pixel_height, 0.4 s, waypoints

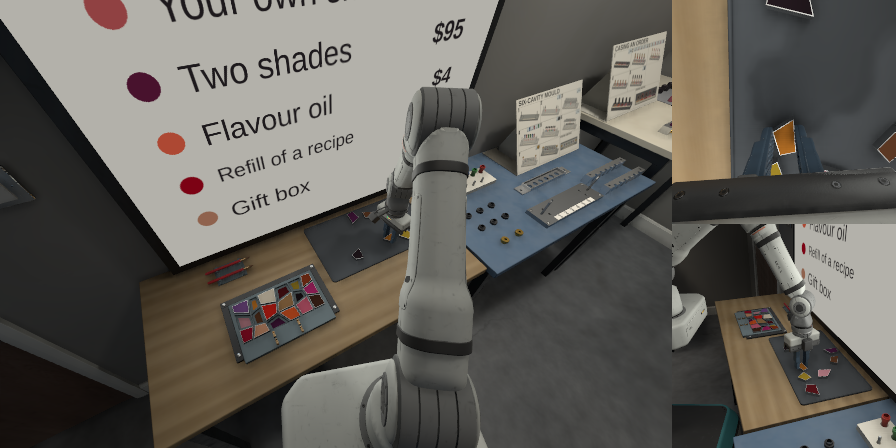R 182 750 616, 0 100 0, -62 1 78, 23. Base. Camera 774, 0 74 67, 100 0 0

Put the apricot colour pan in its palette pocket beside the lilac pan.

R387232050500497500478 B500500500
